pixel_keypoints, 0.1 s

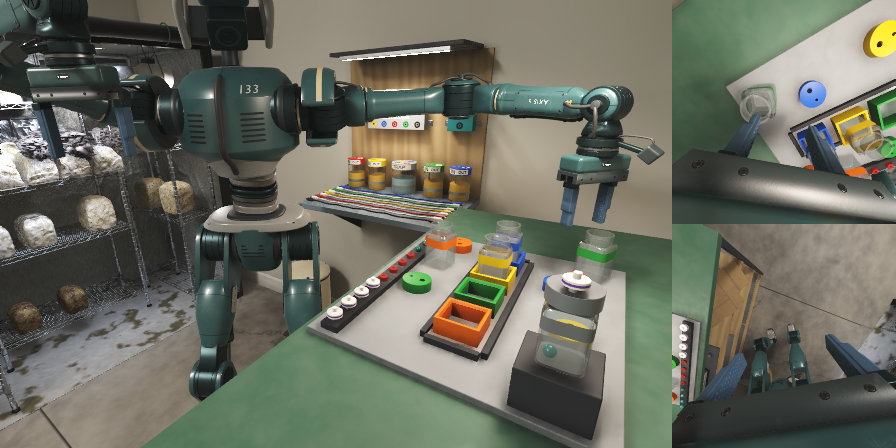R -386 -119 590, 3 94 33, -100 1 6, 110. L 476 -12 715, 2 95 32, -98 9 -20, 63. Base. Camera 390, -3 -94 -34

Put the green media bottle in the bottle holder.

R238266500 L774405510747502499774492521 B500500500
